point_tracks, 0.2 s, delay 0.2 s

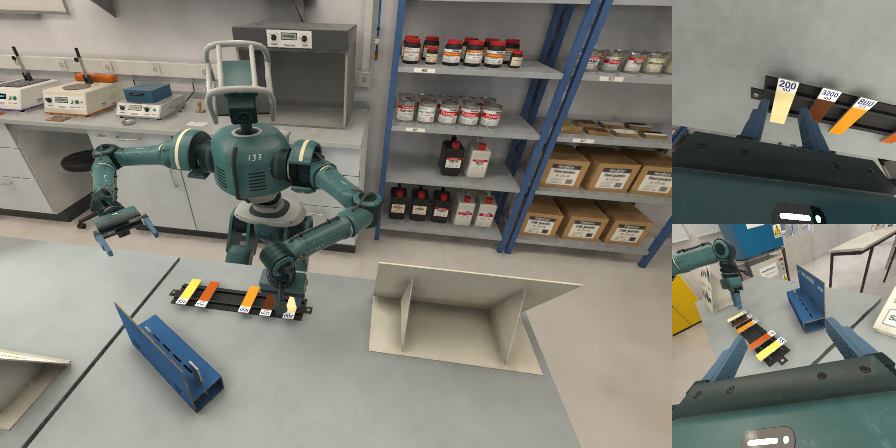R -571 50 937, 69 58 -43, -70 39 -59, 110. L -128 209 907, 2 63 78, -99 -10 11, 42. Base. Camera 751, 2 -82 -57
0: (114.6, 216.4, 0.990)
1: (155.5, 231.3, 0.976)
2: (106.2, 250.9, 0.899)
10: (281.5, 277.5, 0.814)
11: (276.7, 298.3, 0.910)
12: (299.0, 301.2, 0.903)
base: (0.000, 0.000, 0.000)

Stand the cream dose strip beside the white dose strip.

10: (281.6, 278.1, 0.815)
11: (276.7, 298.9, 0.911)
12: (298.9, 301.9, 0.905)
